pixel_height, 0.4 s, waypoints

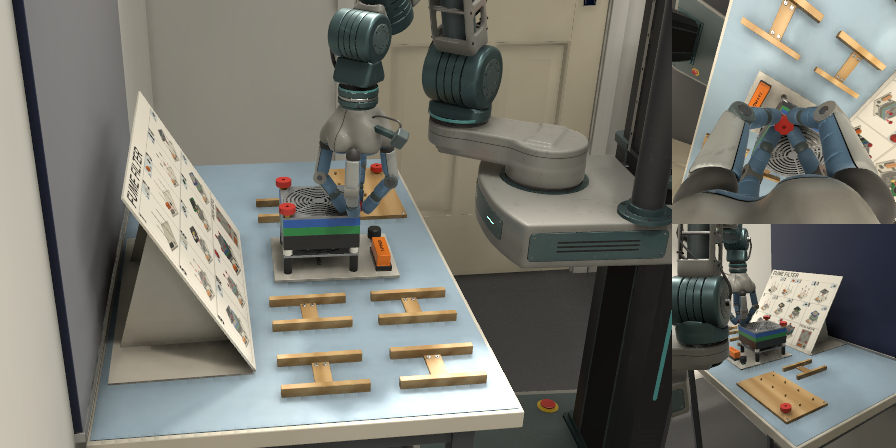R 38 568 1249, 0 100 0, -99 0 13, 18, tips 0 -18 157, 19 0 157, 0 19 157, -18 0 157. Base. Camera 696, 1 44 90, 100 -1 0

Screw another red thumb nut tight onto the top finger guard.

R354201128499612500485t500510495i486500493m500485492r516500492 B500500500
